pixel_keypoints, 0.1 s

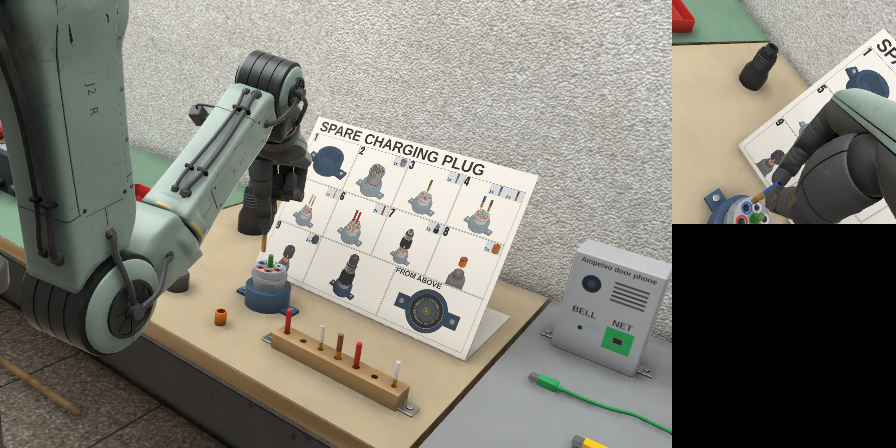R -107 -9 991, -12 93 36, 18 -34 92, 0, tips 19 46 148, 22 67 150, 8 54 75, -14 51 67. Camera 504, 12 -93 -36

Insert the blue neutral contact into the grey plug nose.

R439384499t501510497i501491497m500500501r500500500
